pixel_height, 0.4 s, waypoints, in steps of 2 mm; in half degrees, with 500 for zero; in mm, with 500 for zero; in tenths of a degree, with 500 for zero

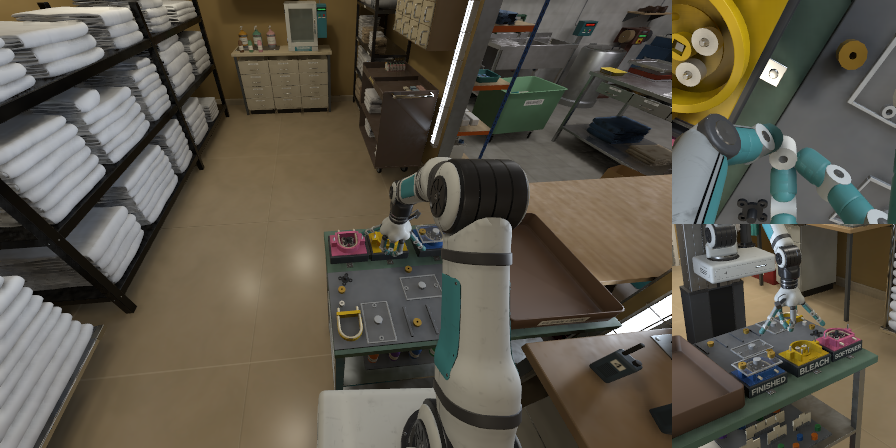R 198 715 606, 0 100 -1, -33 -1 -95, 14, tips 0 -15 146, 107 -34 135, 9 12 147, -9 12 147, -110 -36 131. Base. Camera 1673, 0 70 72, 100 0 0

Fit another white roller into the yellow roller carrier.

R387227489501502499496t500502499i503499497m499499499r501498499l500500500 B500500500
